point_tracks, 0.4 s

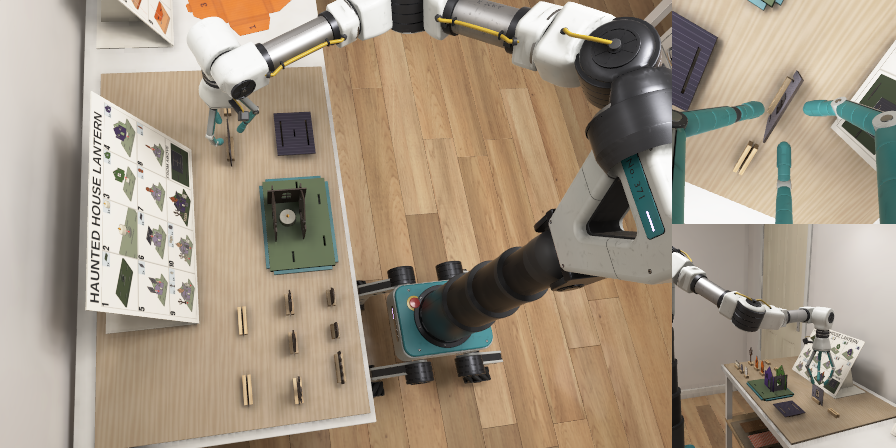R -249 -214 1179, -13 33 93, -98 8 -16, 45, tips 0 -29 199, 25 14 200, -25 14 200. Base. Camera 1174, 12 -33 -94
0: (221.2, 99.4, 1.066)
1: (239.7, 127.9, 1.184)
2: (210.7, 129.4, 1.173)
3: (0.000, -0.029, 0.199)
4: (0.025, 0.014, 0.200)
5: (-0.025, 0.014, 0.200)
base: (0.000, 0.000, 0.000)

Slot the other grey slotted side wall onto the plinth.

0: (222.2, 107.4, 1.093)
1: (237.1, 134.5, 1.209)
2: (215.8, 135.5, 1.201)
3: (0.000, -0.022, 0.199)
4: (0.016, 0.009, 0.200)
5: (-0.017, 0.010, 0.200)
